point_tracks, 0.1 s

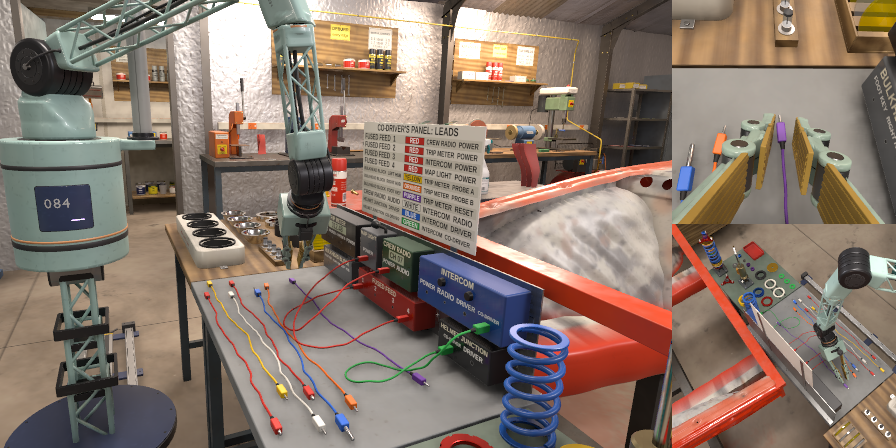R -117 100 1334, -17 63 76, 97 -4 25, 22. Camera 483, 1 -97 -23
0: (298.5, 232.6, 1.243)
1: (286.2, 258.9, 1.329)
2: (300.9, 258.0, 1.340)

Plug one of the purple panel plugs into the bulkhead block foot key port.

0: (299.9, 236.5, 1.257)
1: (286.0, 262.8, 1.339)
2: (300.3, 261.6, 1.353)
